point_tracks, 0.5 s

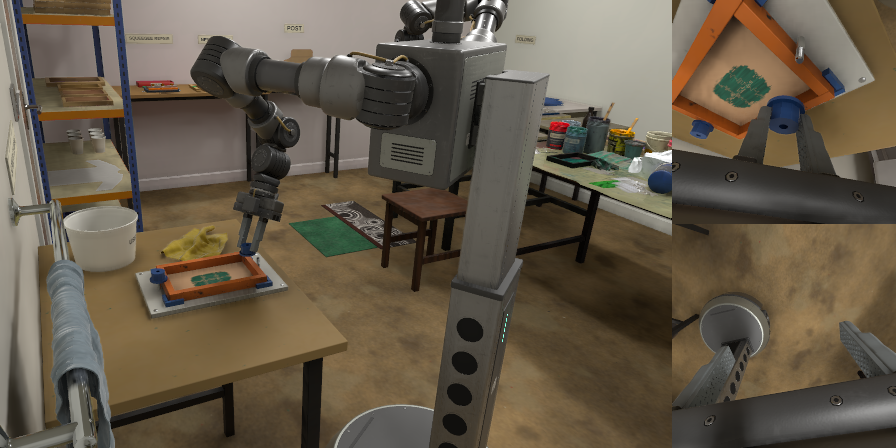R 218 -375 1758, -4 93 37, 49 -31 82, 110. L -213 51 1306, -26 96 -5, 88 21 -42, 28. Base. Camera 643, 4 -93 -37
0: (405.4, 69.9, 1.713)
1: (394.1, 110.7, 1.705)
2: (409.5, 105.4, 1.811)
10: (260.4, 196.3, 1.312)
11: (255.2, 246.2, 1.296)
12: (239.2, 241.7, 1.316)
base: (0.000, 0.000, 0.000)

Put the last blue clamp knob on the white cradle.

0: (405.5, 70.0, 1.713)
1: (394.1, 110.8, 1.705)
2: (409.6, 105.5, 1.811)
10: (270.0, 198.6, 1.352)
11: (260.9, 245.8, 1.341)
12: (254.2, 244.0, 1.349)
